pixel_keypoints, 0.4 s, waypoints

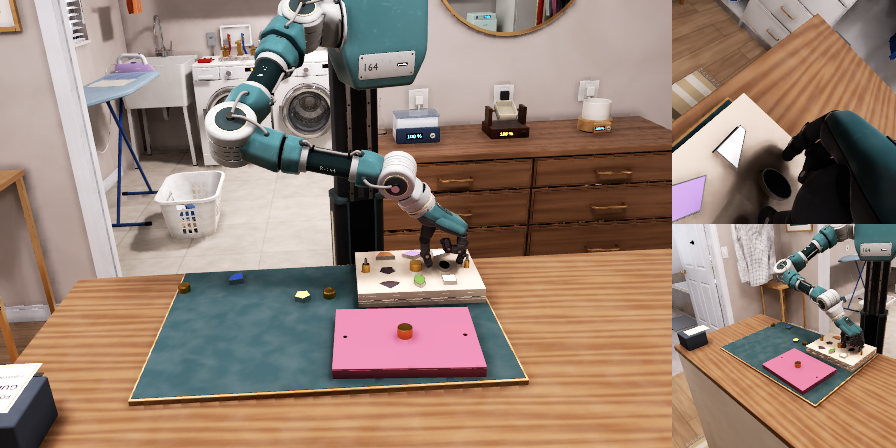R 218 73 1214, 2 92 40, 98 -9 15, 30, tips 15 17 124, 15 82 125, 6 43 73, -10 40 64, -21 39 58. Base. Camera 1495, -4 -92 -39

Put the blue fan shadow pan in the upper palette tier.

R578443491564530490590525492t500495500i500499500m500500501r500500500l500500501 B500500500
